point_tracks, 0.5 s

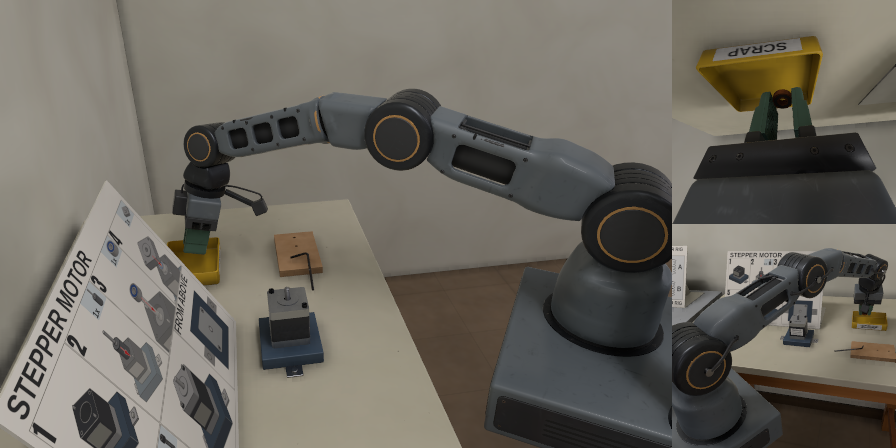R -255 34 994, -25 89 38, 26 44 -86, 21. Base. Camera 560, -1 -88 -47
0: (204.8, 180.8, 0.949)
1: (193.7, 236.6, 1.012)
2: (194.6, 247.2, 0.977)
base: (0.000, 0.000, 0.000)

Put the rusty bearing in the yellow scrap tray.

0: (202.6, 182.0, 0.952)
1: (191.5, 239.8, 1.007)
2: (191.8, 245.0, 0.990)
